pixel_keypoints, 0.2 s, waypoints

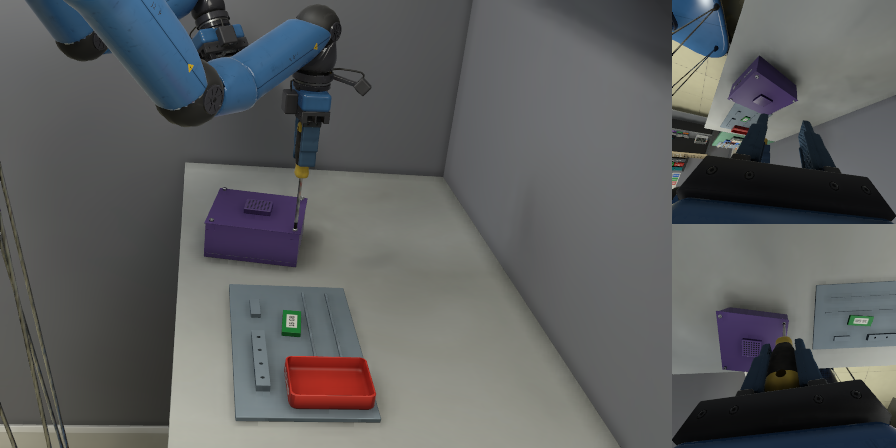R -55 -119 1563, -11 91 39, 26 41 -87, 31. L -199 -270 1782, 33 94 -7, 82 -25 52, 44. Base. Camera 735, 11 -91 -40

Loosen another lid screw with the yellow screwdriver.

R475299501463395491471401512 L381213500413292500385301500 B500500500
